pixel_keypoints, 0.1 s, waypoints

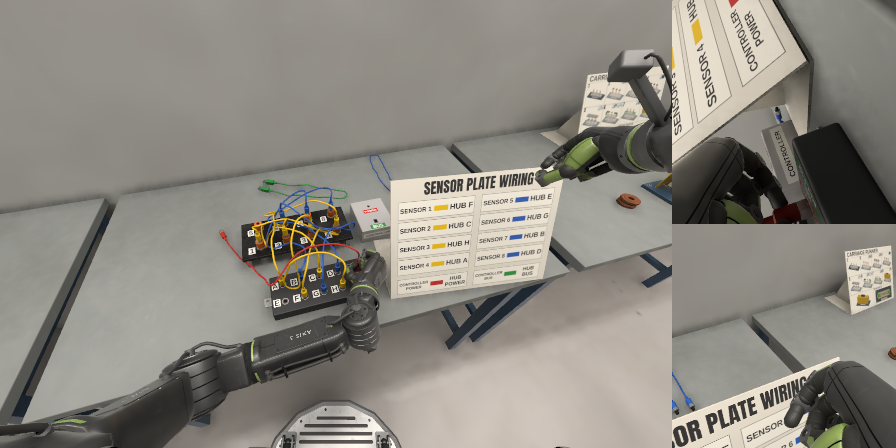R 355 -88 451, -36 37 86, 64 -57 52, 11, tips 18 29 107, 17 66 108, 7 44 74, -10 40 66, -21 39 59. L 53 96 675, -45 -33 83, -87 38 -32, 0, tips 16 -36 106, 18 -58 108, 7 -45 63, -10 -43 56, -22 -42 51. Base. Head 0 48. Camera 619, 0 -67 -74

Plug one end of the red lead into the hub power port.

R790354499697431496701417502t499499500i500501500m500500500r500500499l499501500 L545591507516557509520554505t504480487i505521485m500500500r500501501l500500501 B500500500 E496497
